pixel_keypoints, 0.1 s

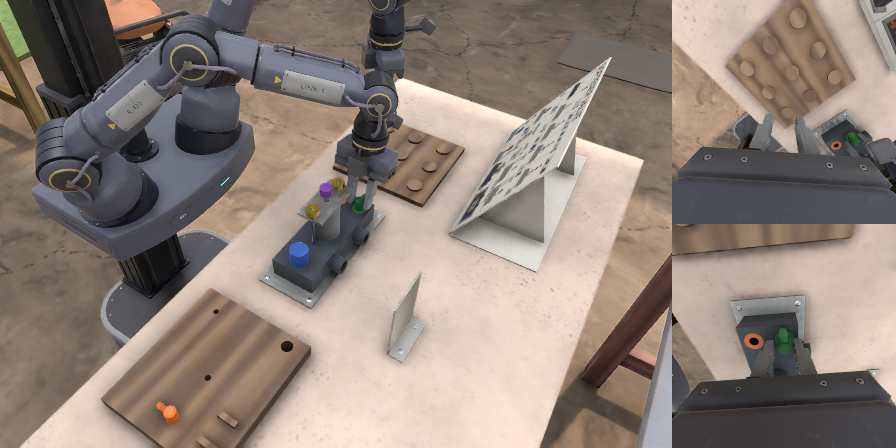R 47 -50 1045, -11 78 62, 85 40 -35, 27. L 97 -272 1111, -1 68 73, 22 72 -66, 31. Base. Camera 806, 1 -68 -73

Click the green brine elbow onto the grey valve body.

R531384500517458497529466503 L549230500547319500541299500
